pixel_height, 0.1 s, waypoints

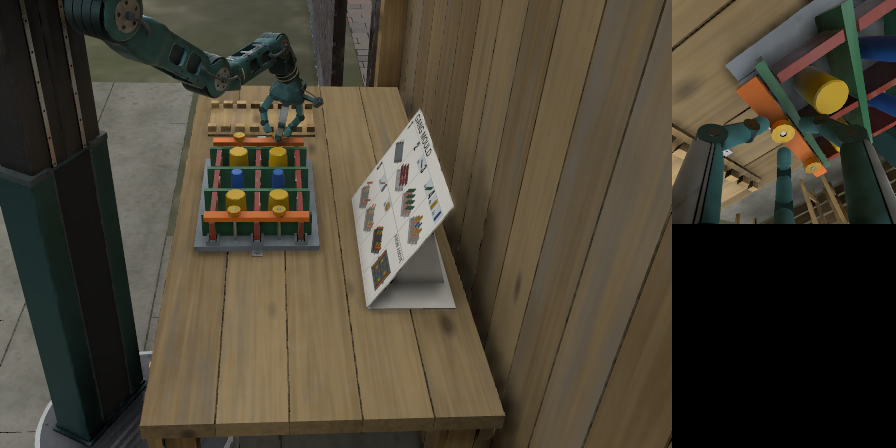R -111 943 1742, -21 97 -13, -82 -24 -53, 41, tips 0 -29 152, 25 15 152, -25 15 152. Base. Camera 1054, 3 58 82, 100 -5 0

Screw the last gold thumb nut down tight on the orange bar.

R277131110499501500501t500500500i500500500m500500500 B500500500
